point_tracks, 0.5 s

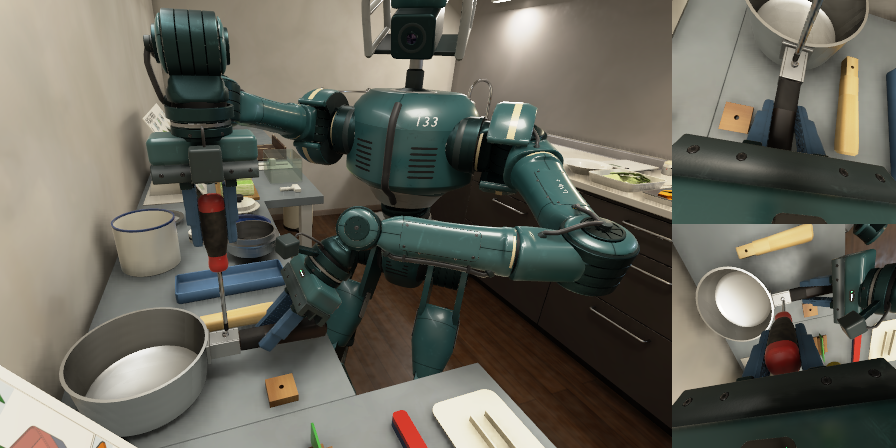R -149 11 452, -3 91 41, 94 -11 31, 29. L -102 163 545, -66 75 9, -33 -40 86, 27. Base. Camera 1280, 3 -91 -40
0: (201.9, 133.3, 0.403)
1: (192.5, 234.3, 0.444)
2: (234.2, 229.6, 0.459)
10: (319.1, 273.2, 0.534)
11: (263.5, 322.4, 0.565)
12: (269.0, 343.1, 0.525)
base: (0.000, 0.000, 0.000)

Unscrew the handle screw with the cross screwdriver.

0: (198.1, 133.0, 0.404)
1: (206.4, 228.5, 0.460)
2: (214.3, 234.1, 0.446)
10: (319.0, 273.1, 0.535)
11: (265.0, 327.9, 0.554)
12: (267.3, 336.7, 0.537)
